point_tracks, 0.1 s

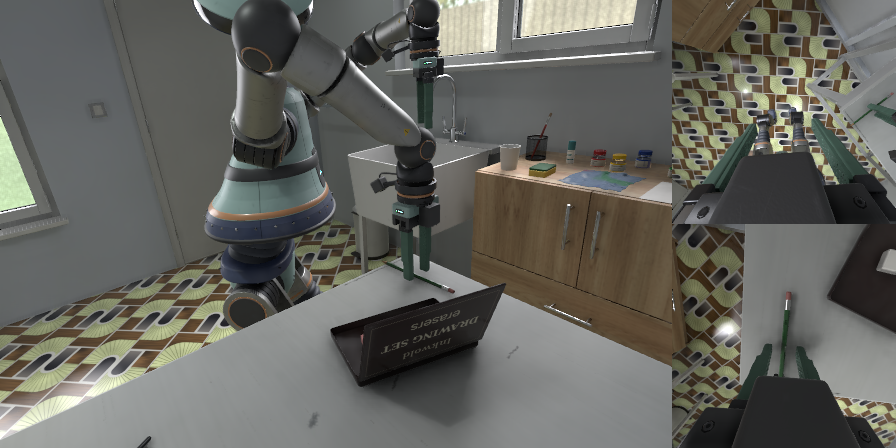R 151 84 727, 9 92 38, -77 31 -55, 34. L 211 -246 923, 9 92 38, -2 38 -93, 80. Camera 384, -9 -92 -38
0: (414.9, 207.7, 0.681)
1: (425.1, 262.4, 0.742)
2: (405.9, 273.2, 0.711)
10: (423.2, 65.5, 0.878)
11: (427.9, 122.6, 0.877)
12: (419.9, 117.0, 0.969)

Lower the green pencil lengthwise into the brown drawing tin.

0: (414.6, 210.8, 0.683)
1: (425.0, 265.0, 0.744)
2: (405.9, 275.9, 0.714)
10: (423.1, 65.5, 0.878)
11: (427.7, 122.6, 0.877)
12: (419.8, 117.0, 0.969)
